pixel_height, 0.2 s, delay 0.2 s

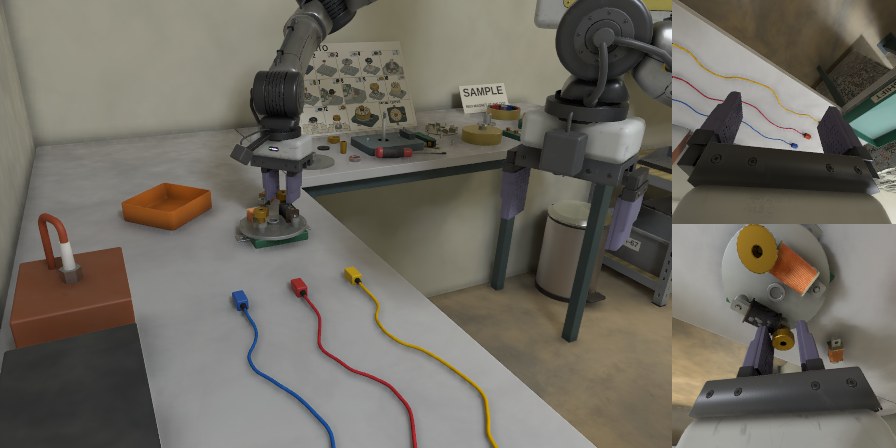R -90 333 882, 0 100 0, -93 0 37, 31. L 230 207 486, 0 100 0, 74 0 -67, 94. Base. Camera 396, 1 41 91, 100 -1 0

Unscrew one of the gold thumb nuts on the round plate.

R282191063500592501500 B500500500
